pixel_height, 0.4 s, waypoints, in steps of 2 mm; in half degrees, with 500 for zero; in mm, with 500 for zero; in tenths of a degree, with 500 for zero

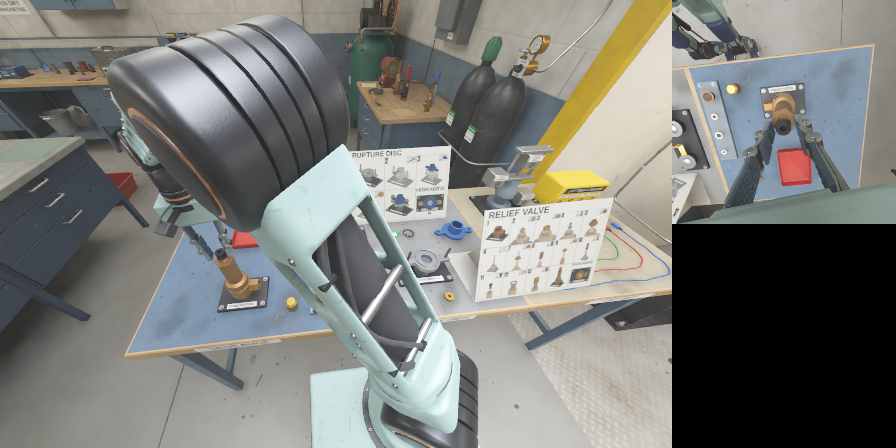R -301 456 351, 0 100 0, -96 0 -27, 36. Base. Camera 1576, 0 72 70, 100 0 0

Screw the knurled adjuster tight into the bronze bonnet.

R217249560500401500501 B499499500
